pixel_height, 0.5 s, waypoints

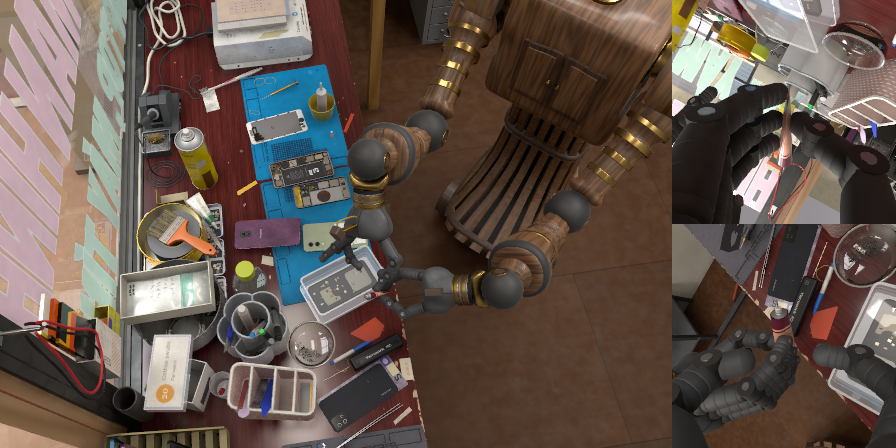R 44 1083 452, 2 78 -62, -76 41 50, 40, tips 0 -30 129, 23 103 129, 0 28 131, -23 102 129. L 77 1144 436, -90 42 14, 5 41 -91, 2, tips 0 12 145, 23 -6 147, 0 -7 147, -23 -9 147. Camera 1317, -2 89 46, 100 2 0

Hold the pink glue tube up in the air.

R368272234500500500500t500500500i500500500m500500500r500500500 L383291173500500500498t500493497i500504499m500504498r500505498
